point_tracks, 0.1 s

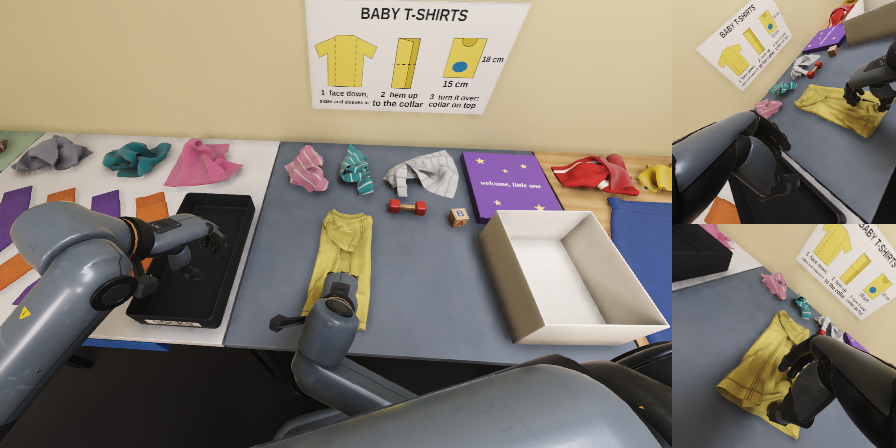R -2 174 636, 2 57 82, 19 -81 55, 47, tips 17 15 123, 26 78 125, 6 79 125, -15 79 121. L -237 69 529, 1 61 79, -47 70 -53, 36, tips 16 -20 124, 26 -72 125, 6 -73 125, -15 -73 121. Base. Head -14 53. Camera 663, 0 -61 -79
0: (332.4, 280.0, 0.537)
1: (330.9, 317.1, 0.617)
2: (336.7, 287.8, 0.655)
3: (0.017, 0.015, 0.123)
4: (0.026, 0.078, 0.125)
5: (0.006, 0.079, 0.125)
6: (-0.015, 0.079, 0.121)
10: (176.4, 220.1, 0.434)
11: (194.6, 272.6, 0.514)
12: (216.2, 249.1, 0.544)
13: (0.016, -0.020, 0.124)
14: (0.026, -0.072, 0.125)
15: (0.006, -0.073, 0.125)
16: (-0.015, -0.073, 0.121)
base: (0.000, 0.000, 0.000)
head: (-0.248, 0.918)

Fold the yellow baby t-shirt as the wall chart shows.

0: (332.6, 280.1, 0.540)
1: (331.1, 317.0, 0.620)
2: (336.8, 287.9, 0.657)
5: (0.006, 0.078, 0.125)
6: (-0.015, 0.078, 0.121)
10: (176.4, 220.1, 0.434)
11: (194.5, 272.7, 0.514)
12: (216.2, 249.0, 0.544)
15: (0.006, -0.072, 0.125)
